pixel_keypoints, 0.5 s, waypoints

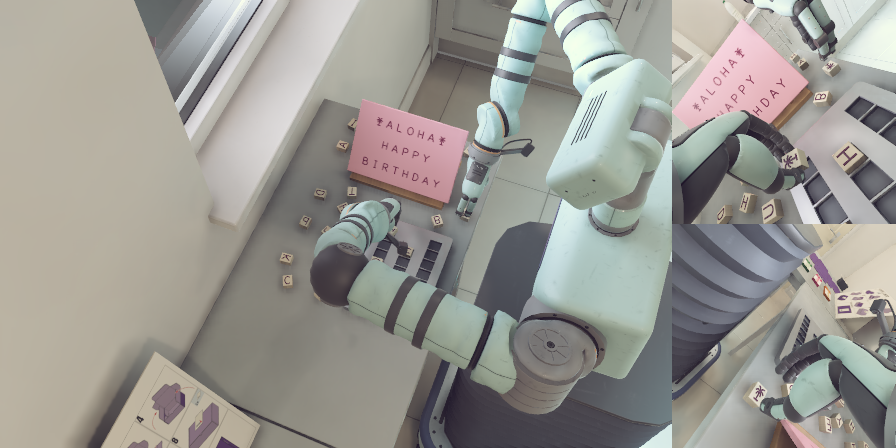R 283 -43 1550, 0 46 89, -47 78 -40, 32, tips 12 17 104, 18 61 105, 3 61 106. L 113 8 1541, 6 49 87, -39 82 -43, 18, tips 13 -23 105, 18 -53 105, 3 -55 106. Base. Camera 1403, -6 -49 -87

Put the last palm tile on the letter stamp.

R639440523634470520626494522t500504500i500496500m500495500 L551466510550516512551501508t501497499i500500500m500502499 B500500500
